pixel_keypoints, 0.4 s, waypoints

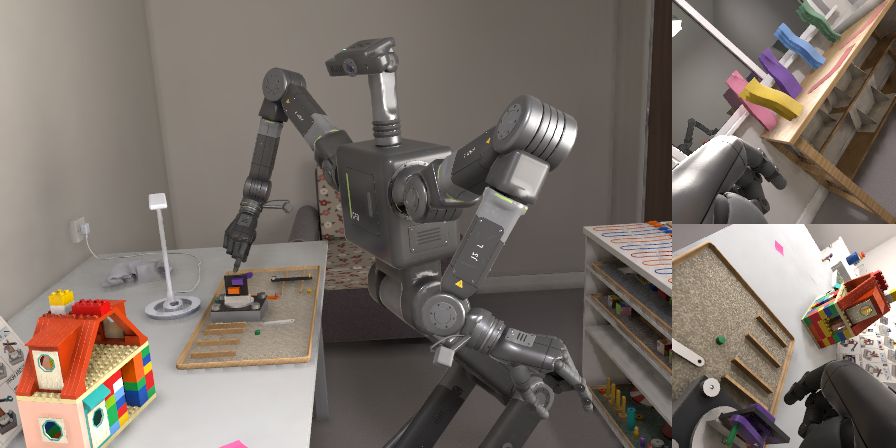R -271 110 1853, -23 94 26, -12 23 -96, 50, tips 15 3 123, 15 92 126, 6 43 74, -10 40 66, -21 39 60. L 340 274 980, 50 86 13, -73 34 59, 35, tips 15 -12 124, 15 -81 125, 7 -44 74, -10 -41 66, -22 -39 60. Base. Camera 696, -7 -97 -24

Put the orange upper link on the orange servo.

R415501540409555532405561546t502519483i501484482m500500499r500500500l500500501 L688672500707776502743765499t500500500i500500500m499500499r500500500l500500500 B500500500
